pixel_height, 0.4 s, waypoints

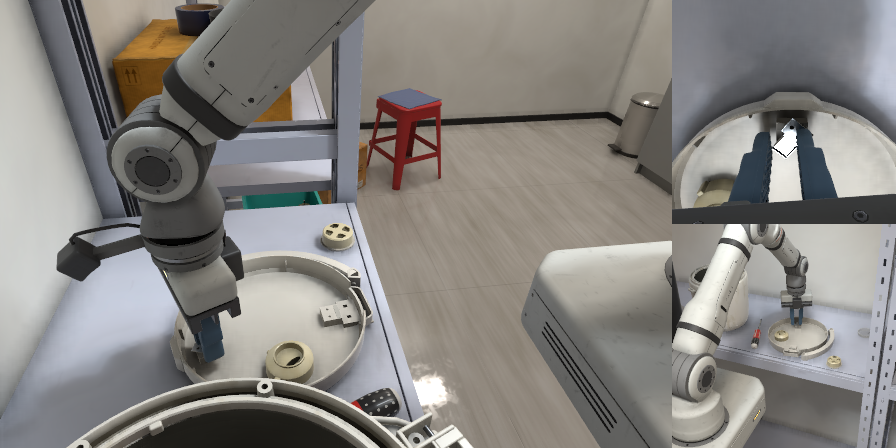R -134 378 327, 0 100 0, -55 0 83, 18. Camera 408, 0 57 82, 100 -1 0

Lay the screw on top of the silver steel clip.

R207340028500500500508
